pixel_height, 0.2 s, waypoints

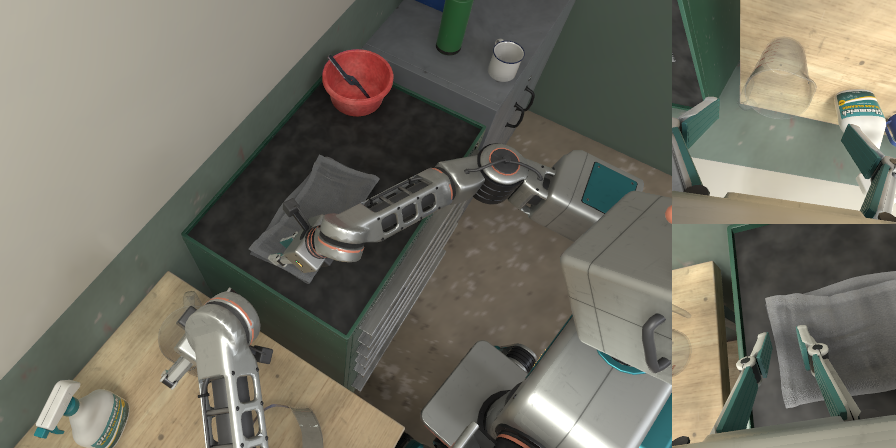R -112 1065 516, -49 82 29, 53 1 85, 34. L -244 951 286, -36 91 22, -52 0 -86, 144. Camera 1126, 0 88 48, 100 0 0

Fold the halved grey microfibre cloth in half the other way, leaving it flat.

R283253034 L196338174500500500501
